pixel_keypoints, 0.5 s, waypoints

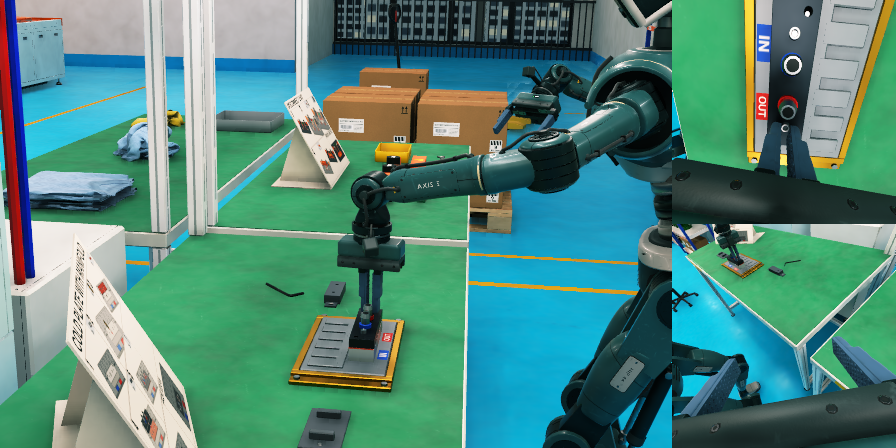R 453 -231 2267, -57 70 -43, -73 -19 66, 110. L 61 144 1615, -1 96 27, -96 -8 27, 9. Base. Camera 626, 2 -97 -26

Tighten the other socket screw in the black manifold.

R702315500 L537522498533617501538622495 B500500500
